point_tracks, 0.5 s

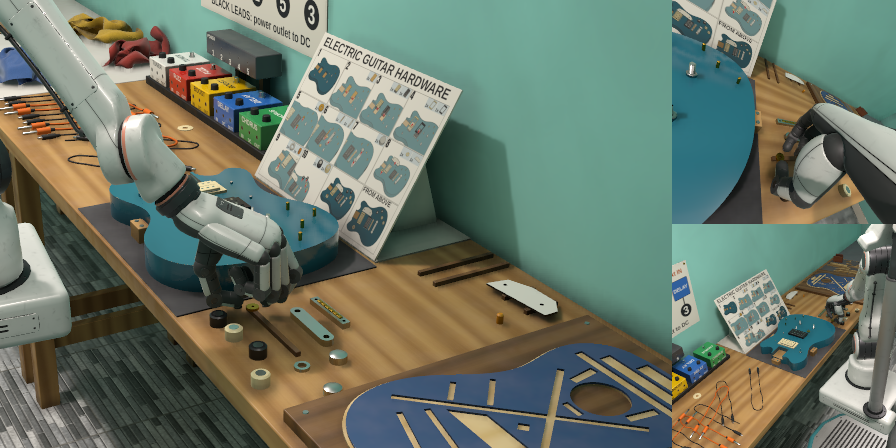R -119 121 1470, 6 91 41, 100 -6 -1, 9, tips 24 45 155, 25 88 157, 9 62 105, -14 57 94, -30 56 84. Base. Camera 1520, 2 -91 -41
0: (243.2, 231.1, 1.422)
1: (241.0, 308.3, 1.471)
2: (261.1, 307.2, 1.470)
3: (0.024, 0.045, 0.155)
4: (0.025, 0.088, 0.157)
5: (0.009, 0.062, 0.105)
6: (-0.014, 0.057, 0.094)
7: (-0.030, 0.056, 0.084)
base: (0.000, 0.000, 0.000)

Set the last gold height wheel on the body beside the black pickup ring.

0: (243.6, 236.9, 1.432)
1: (241.4, 313.5, 1.480)
2: (261.3, 312.3, 1.480)
6: (-0.014, 0.057, 0.093)
